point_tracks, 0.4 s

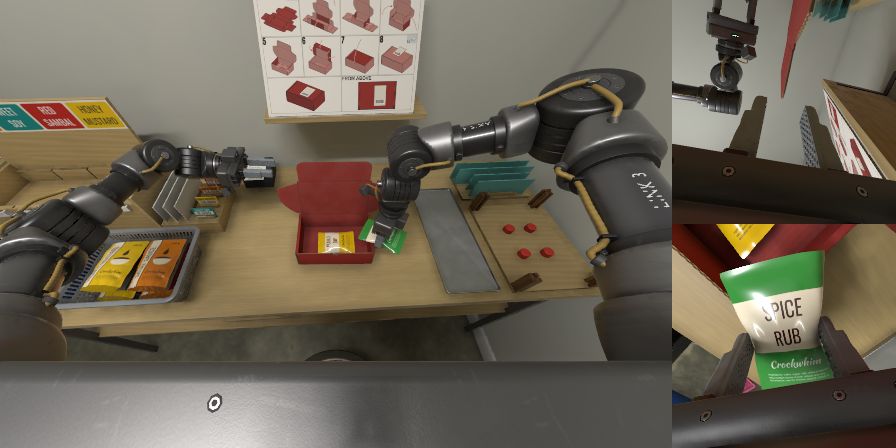R 139 31 657, 1 56 83, 48 -73 49, 62. L -183 -154 615, 100 3 7, -1 -81 58, 34. Base. Head 0 54. Camera 1535, 0 -59 -81
0: (390.2, 208.5, 0.558)
1: (376.9, 244.5, 0.637)
2: (387.4, 223.3, 0.677)
10: (223.4, 164.8, 0.607)
11: (270.0, 160.7, 0.631)
12: (266.9, 173.7, 0.600)
base: (0.000, 0.000, 0.000)
head: (-0.001, 0.943)

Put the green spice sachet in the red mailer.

0: (345.7, 201.8, 0.582)
1: (344.2, 238.1, 0.660)
2: (343.9, 215.6, 0.705)
10: (223.6, 165.0, 0.607)
11: (270.2, 160.8, 0.631)
12: (267.1, 173.9, 0.599)
